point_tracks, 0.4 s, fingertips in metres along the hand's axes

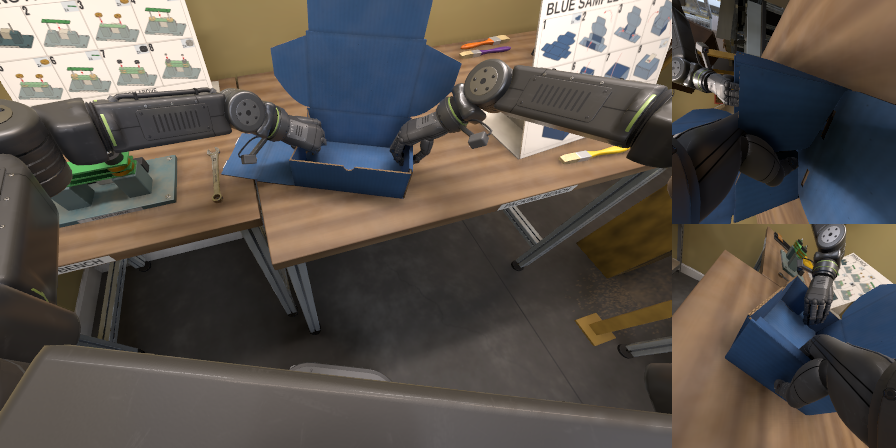R 157 -134 596, 0 54 84, -98 -17 11, 4, tips 12 36 101, 13 51 104, 3 53 104, -11 53 102, -24 54 92. L -52 -176 639, 13 -6 99, -97 -20 12, 0, tips 16 -30 102, 18 -41 105, 3 -37 102, -10 -35 100, -23 -39 92. Base. Head 6 57. Camera 467, 0 -54 -84
0: (421.6, 113.6, 0.495)
1: (412.3, 162.6, 0.595)
2: (401.4, 161.0, 0.598)
3 thumb: (0.012, 0.036, 0.101)
4 index: (0.013, 0.051, 0.104)
5 middle: (0.003, 0.053, 0.104)
6 ring: (-0.011, 0.053, 0.102)
7 little: (-0.024, 0.054, 0.092)
10: (299.4, 134.0, 0.520)
11: (308.8, 146.9, 0.640)
12: (317.0, 148.3, 0.637)
13 thumb: (0.016, -0.030, 0.102)
14 index: (0.018, -0.041, 0.105)
15 middle: (0.003, -0.037, 0.102)
16 ring: (-0.010, -0.035, 0.100)
17 little: (-0.023, -0.039, 0.092)
base: (0.000, 0.000, 0.000)
head: (0.101, 1.001)

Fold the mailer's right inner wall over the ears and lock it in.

0: (422.2, 115.0, 0.500)
1: (412.1, 163.4, 0.600)
2: (403.0, 162.0, 0.602)
3 thumb: (0.014, 0.055, 0.092)
4 index: (0.017, 0.031, 0.096)
5 middle: (0.003, 0.042, 0.100)
6 ring: (-0.010, 0.047, 0.100)
7 little: (-0.022, 0.051, 0.091)
10: (299.4, 138.2, 0.526)
11: (309.3, 148.9, 0.646)
12: (317.5, 150.3, 0.643)
13 thumb: (0.016, -0.057, 0.088)
14 index: (0.015, -0.019, 0.093)
15 middle: (0.004, -0.033, 0.100)
16 ring: (-0.010, -0.034, 0.100)
17 little: (-0.023, -0.038, 0.092)
